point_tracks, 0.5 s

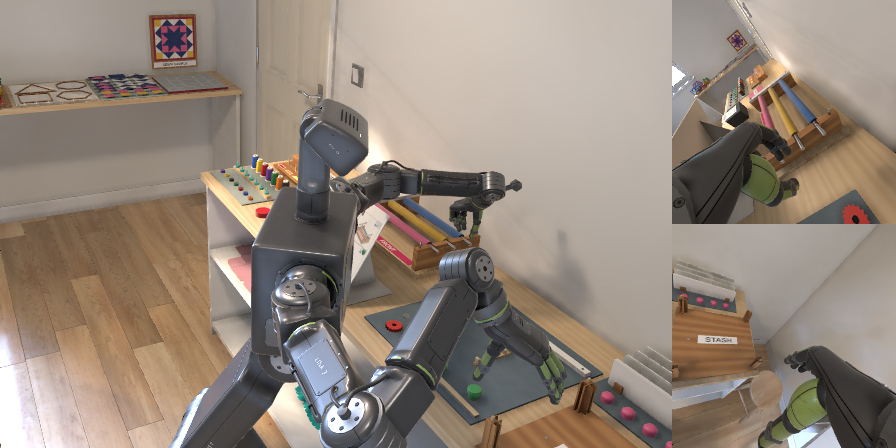R 289 253 1082, -6 90 44, 98 14 -16, 96, tips 15 -12 123, 21 106 124, 4 106 125, -13 107 122, -28 104 102. L 388 19 1990, 0 87 49, 44 44 -78, 34, tips 15 -22 125, 24 -71 125, 6 -71 125, -10 -40 66, -21 -39 59. Base. Camera 1857, 6 -90 -44
0: (527.8, 317.9, 1.029)
1: (477.8, 373.9, 1.091)
2: (551.2, 386.4, 1.073)
3: (0.015, -0.012, 0.123)
4: (0.021, 0.106, 0.124)
5: (0.004, 0.106, 0.125)
6: (-0.013, 0.107, 0.122)
7: (-0.028, 0.104, 0.102)
10: (470.0, 193.5, 1.931)
11: (471.3, 233.7, 1.969)
12: (460.5, 225.5, 2.011)
13: (0.015, -0.022, 0.125)
14: (0.024, -0.071, 0.125)
15: (0.006, -0.071, 0.125)
16: (-0.010, -0.040, 0.066)
17: (-0.021, -0.039, 0.059)
base: (0.000, 0.000, 0.000)

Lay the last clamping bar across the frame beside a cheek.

0: (526.9, 317.2, 1.030)
1: (477.1, 373.2, 1.091)
2: (550.5, 385.7, 1.073)
10: (469.7, 193.3, 1.932)
11: (471.0, 233.6, 1.970)
12: (460.2, 225.4, 2.012)
16: (-0.010, -0.041, 0.065)
base: (0.029, -0.039, 0.001)
